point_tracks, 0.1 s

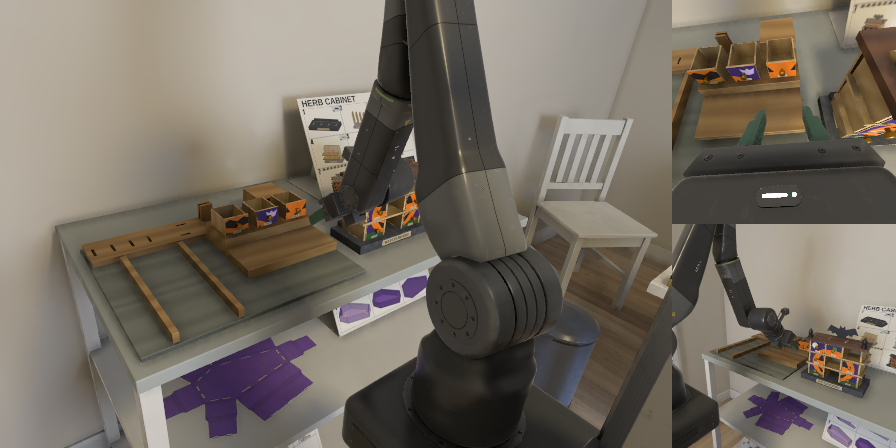R -23 -18 1006, -52 27 81, 79 -23 58, 52. Base. Camera 547, 7 -89 -45
0: (355.0, 197.6, 0.908)
1: (311.3, 218.6, 0.985)
2: (337.6, 211.4, 1.026)
base: (0.000, 0.000, 0.000)

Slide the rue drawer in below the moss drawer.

0: (339.4, 190.9, 0.944)
1: (298.3, 211.6, 1.020)
2: (324.2, 204.9, 1.062)
